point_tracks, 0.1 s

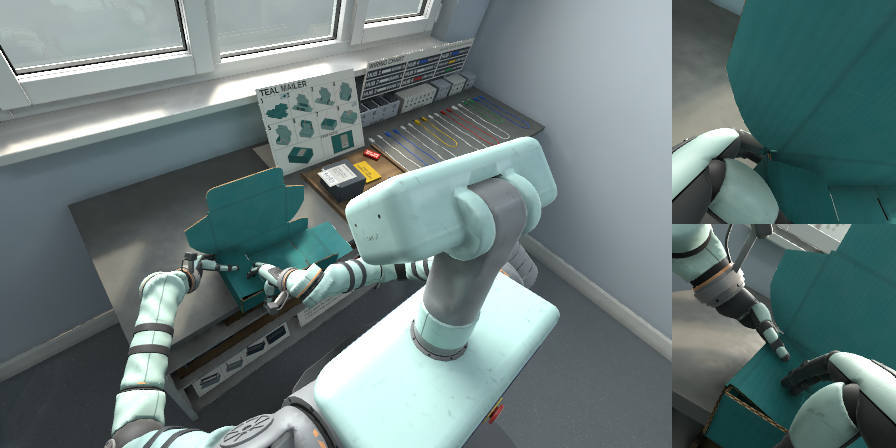R -194 165 826, -48 62 63, -53 -77 36, 76, tips 13 -5 105, 18 83 105, 4 84 105. L -285 100 877, 79 -1 62, 59 30 -75, 71, tips 13 3 105, 18 -80 106, 4 -81 105. Base. Camera 1537, 14 -65 -75
0: (275.0, 262.8, 0.751)
1: (266.3, 305.3, 0.809)
2: (249.3, 272.9, 0.843)
3: (0.013, -0.005, 0.105)
4: (0.018, 0.083, 0.105)
5: (0.004, 0.084, 0.105)
10: (179.2, 264.5, 0.803)
11: (234.1, 267.5, 0.843)
12: (222.1, 254.3, 0.911)
13: (0.013, 0.003, 0.105)
14: (0.018, -0.080, 0.106)
15: (0.004, -0.081, 0.105)
base: (0.000, 0.000, 0.000)

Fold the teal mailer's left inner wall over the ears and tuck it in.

0: (274.9, 263.0, 0.754)
1: (266.3, 305.4, 0.812)
2: (249.4, 273.2, 0.846)
3: (0.012, -0.006, 0.105)
5: (0.004, 0.084, 0.106)
10: (179.2, 264.6, 0.804)
11: (234.2, 267.8, 0.842)
12: (221.9, 254.3, 0.913)
13: (0.012, 0.003, 0.105)
14: (0.018, -0.083, 0.106)
15: (0.004, -0.083, 0.106)
